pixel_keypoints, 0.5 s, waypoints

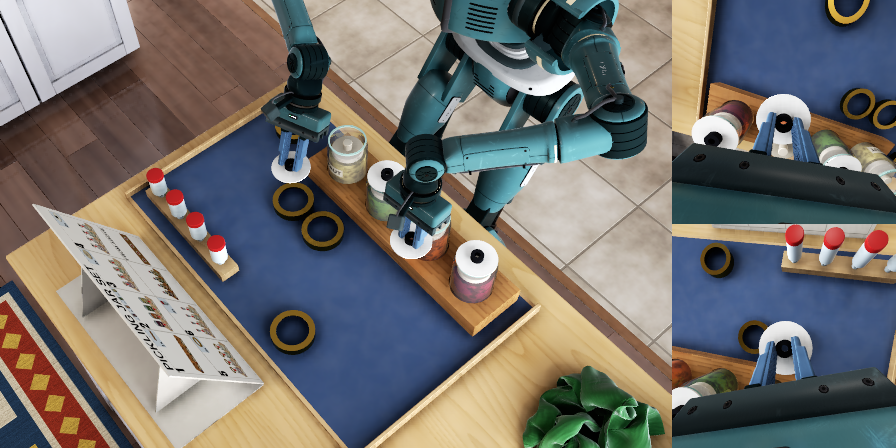R -87 -120 1682, -18 81 56, -88 -39 28, 21. L 134 21 1556, -4 60 80, -72 -57 40, 23. Base. Camera 1497, -2 -55 -84

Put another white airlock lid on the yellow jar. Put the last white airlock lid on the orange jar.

R511273501507361502493353500 L602404520588461517600476521
